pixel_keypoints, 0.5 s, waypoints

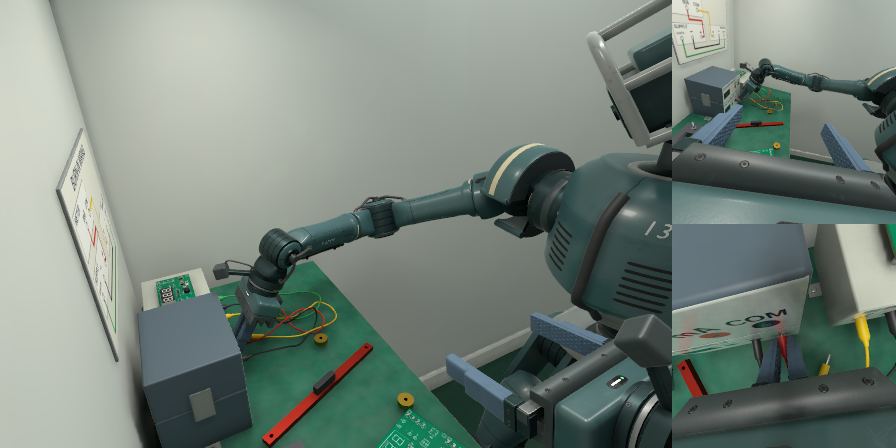R -191 231 764, -42 89 17, -46 -37 81, 10. L 170 124 398, -45 -18 88, 88 -24 40, 110. Base. Camera 586, -2 -90 -43

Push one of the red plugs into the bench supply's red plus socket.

R419598491396682496394673486 L795790500706648500616719500 B500500500
